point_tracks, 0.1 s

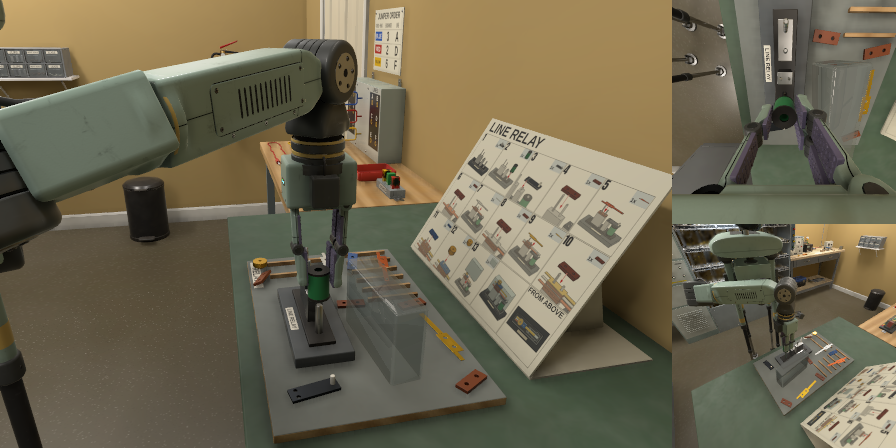R -23 58 632, -1 93 37, 97 -7 22, 28. Base. Camera 1266, 1 -93 -37
0: (317.2, 178.9, 0.588)
1: (299.0, 269.7, 0.626)
2: (335.0, 266.3, 0.637)
base: (0.000, 0.000, 0.000)

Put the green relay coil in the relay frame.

0: (317.2, 183.1, 0.589)
1: (302.4, 273.0, 0.629)
2: (332.0, 270.2, 0.638)
